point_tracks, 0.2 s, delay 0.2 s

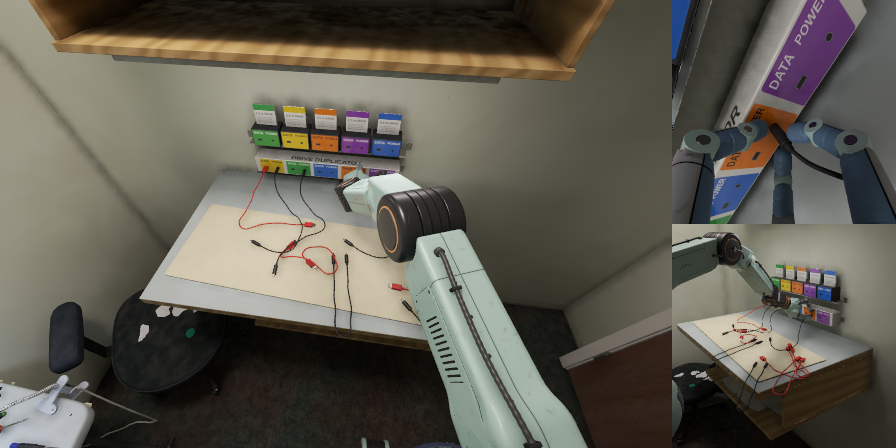R 81 -155 975, 16 -31 94, -8 94 32, 22, tips 0 -26 147, 15 3 143, -15 7 144. Base. Head 8 50. Camera 1555, 0 -64 -77
0: (355.1, 184.9, 0.863)
1: (358.8, 172.8, 0.968)
2: (357.5, 184.7, 0.982)
3: (0.000, -0.026, 0.147)
4: (0.015, 0.003, 0.143)
5: (-0.015, 0.007, 0.144)
base: (0.000, 0.000, 0.000)
head: (0.141, 0.871)

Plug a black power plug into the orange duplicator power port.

0: (353.6, 199.1, 0.876)
1: (357.3, 175.7, 0.959)
2: (356.4, 187.2, 0.985)
3: (0.000, -0.021, 0.146)
4: (0.018, 0.010, 0.146)
5: (-0.018, 0.011, 0.147)
